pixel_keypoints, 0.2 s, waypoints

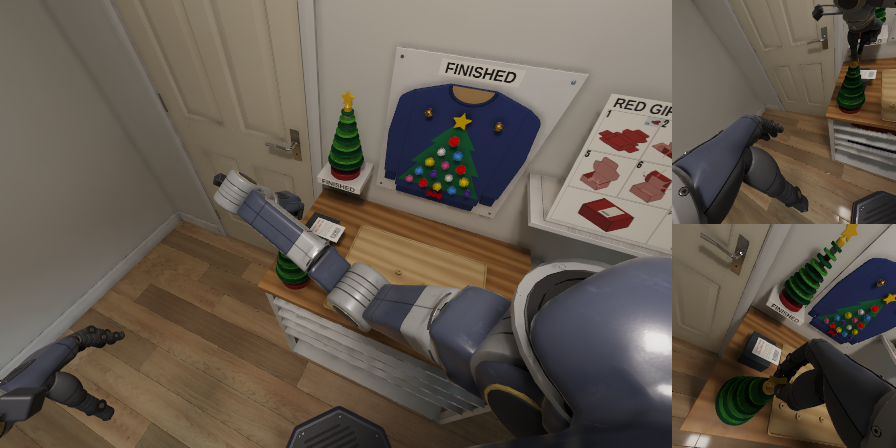R -137 -4 748, -1 64 77, 57 -63 53, 4, tips 14 36 124, 24 54 125, 7 57 126, -10 42 56, -22 41 51. L -364 238 439, 24 55 80, 37 71 -60, 96, tips 15 12 123, 21 -106 124, 4 -106 125, -13 -107 122, -28 -104 102. Base. Head -22 50. Camera 856, 0 -64 -77

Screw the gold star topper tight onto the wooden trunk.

R442450504446500507451495499t505523491i498490496m499488495r500500500l501499501 L189701503 B500500500
